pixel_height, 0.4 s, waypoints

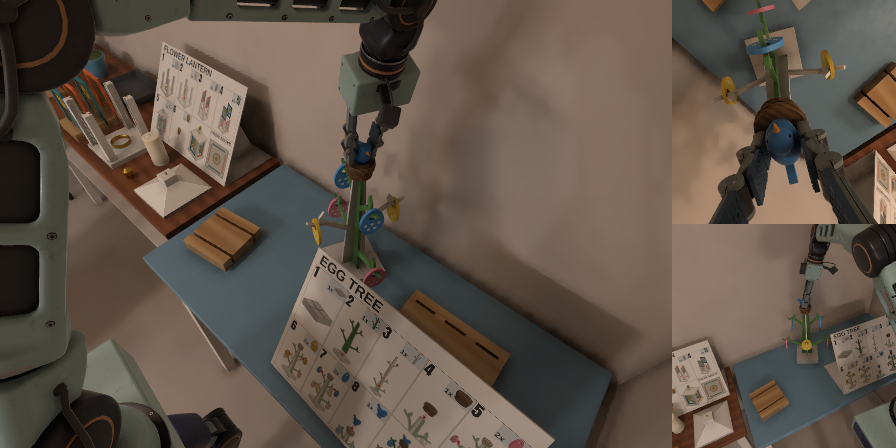R 47 409 525, -8 97 23, -93 1 -37, 29. Base. Camera 780, 1 76 65, 100 -1 0

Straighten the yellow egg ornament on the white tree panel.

R360148371499500498520 B500500500
